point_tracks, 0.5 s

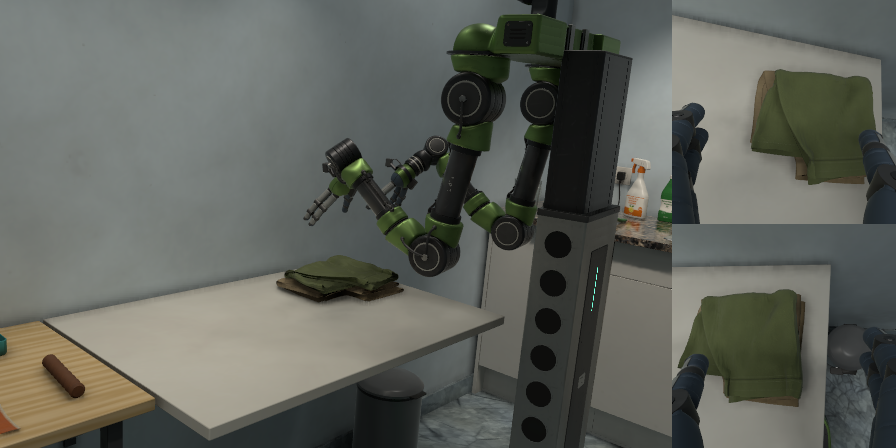R 145 -59 2111, -55 74 39, 55 -3 83, 126, tips 0 -76 145, 12 74 147, -12 74 147. L -22 -30 1915, -40 71 58, 67 -21 71, 126, tips 0 75 146, 12 -74 146, -12 -74 147. Base. Camera 605, 6 -98 -20
0: (403.8, 174.7, 2.064)
1: (369.5, 204.2, 2.050)
2: (392.6, 204.0, 2.172)
3: (0.000, -0.076, 0.145)
4: (0.012, 0.074, 0.147)
5: (-0.012, 0.074, 0.147)
10: (344.5, 180.9, 1.845)
11: (344.3, 207.4, 1.967)
12: (309.5, 217.6, 1.862)
13: (0.000, 0.075, 0.146)
14: (0.012, -0.074, 0.146)
15: (-0.012, -0.074, 0.147)
base: (0.000, 0.000, 0.000)

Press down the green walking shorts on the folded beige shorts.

0: (420.1, 175.7, 2.029)
1: (382.3, 202.4, 2.020)
2: (404.5, 201.8, 2.142)
10: (362.5, 181.9, 1.813)
11: (358.1, 205.7, 1.939)
12: (323.1, 215.1, 1.835)
13: (0.000, 0.075, 0.145)
